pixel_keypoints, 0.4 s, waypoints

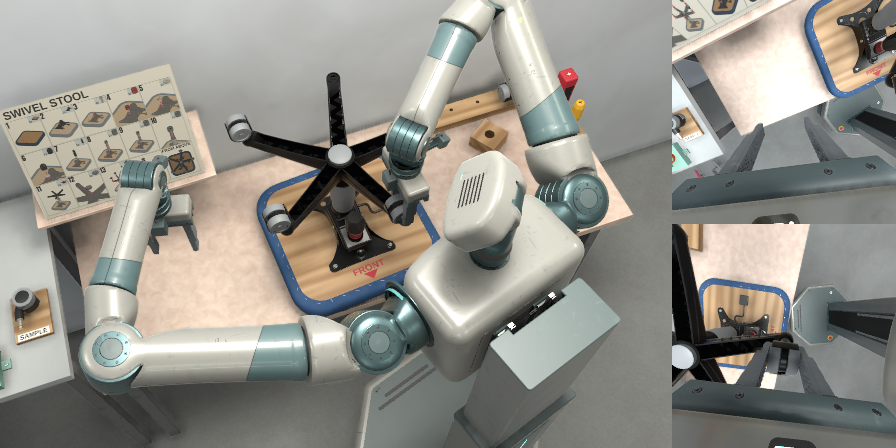R 145 -33 1602, 4 49 87, 38 80 -47, 48. L -346 46 1573, 4 49 87, 100 -8 0, 74. Base. Camera 1784, -4 -49 -87

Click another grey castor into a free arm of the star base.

R567430496556451499573498494 L326489500361528500318533500 B500500500
